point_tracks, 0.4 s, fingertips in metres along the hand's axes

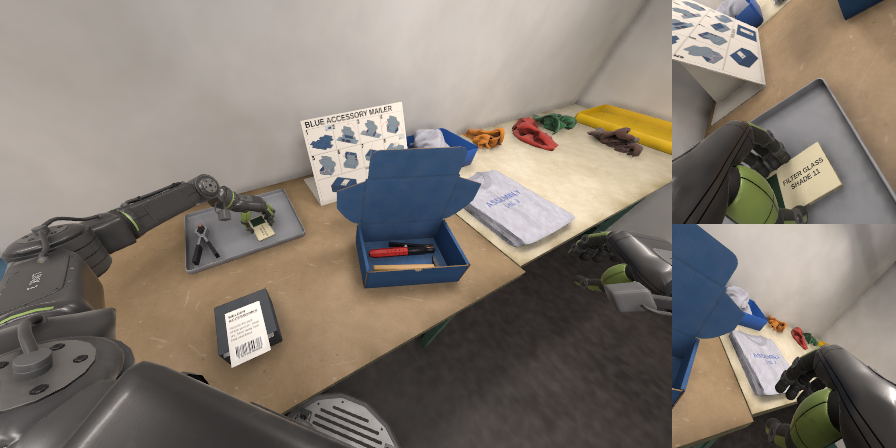R 419 73 395, 13 35 93, 28 -91 31, 29, tips 15 25 124, 21 69 125, 4 69 125, -12 69 121, -27 71 109. L -252 6 780, 2 68 73, -83 42 -37, 49, tips 15 -13 124, 21 -77 125, 4 -78 125, -13 -75 122, -28 -75 109. Base. Head 18 46. Camera 586, 0 -69 -72
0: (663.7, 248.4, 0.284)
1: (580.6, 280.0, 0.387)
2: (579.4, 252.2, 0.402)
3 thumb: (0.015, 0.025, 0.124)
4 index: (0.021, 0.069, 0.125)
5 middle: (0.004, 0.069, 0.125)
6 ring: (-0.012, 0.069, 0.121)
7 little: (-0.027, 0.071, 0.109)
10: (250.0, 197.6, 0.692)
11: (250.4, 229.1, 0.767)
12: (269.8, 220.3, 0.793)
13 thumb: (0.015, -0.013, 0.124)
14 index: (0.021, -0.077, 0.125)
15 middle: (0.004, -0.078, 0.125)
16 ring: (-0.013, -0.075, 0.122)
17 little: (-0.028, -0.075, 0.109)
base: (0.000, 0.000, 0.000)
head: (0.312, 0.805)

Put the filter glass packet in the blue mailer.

0: (664.3, 248.6, 0.283)
1: (580.9, 280.4, 0.387)
2: (579.7, 252.2, 0.402)
6 ring: (-0.012, 0.070, 0.122)
10: (250.0, 197.9, 0.692)
11: (254.3, 227.6, 0.772)
12: (266.2, 222.2, 0.788)
13 thumb: (0.016, -0.042, 0.118)
14 index: (0.020, -0.061, 0.122)
15 middle: (0.004, -0.067, 0.122)
16 ring: (-0.012, -0.072, 0.121)
17 little: (-0.028, -0.073, 0.109)
